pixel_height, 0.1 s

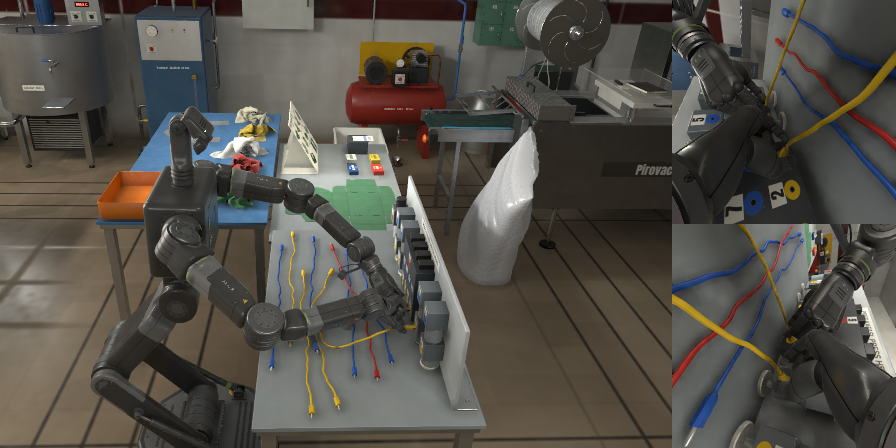R 229 1116 1414, 65 76 3, -3 -1 100, 12, tips 15 27 125, 15 66 125, 6 44 75, -9 40 66, -21 39 60. L 226 1132 1524, 65 76 3, -5 0 100, 12, tips 15 -28 125, 15 -66 126, 7 -43 75, -10 -40 66, -21 -39 59. Base. Camera 1181, 1 48 88, 100 -3 0

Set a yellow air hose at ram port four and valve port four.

R399322078498500500501t500500500i499500500m500500500r500500499l500500500 L394304061501500500499t500500500i500499500m500500500r500500500l500500500 B500500500
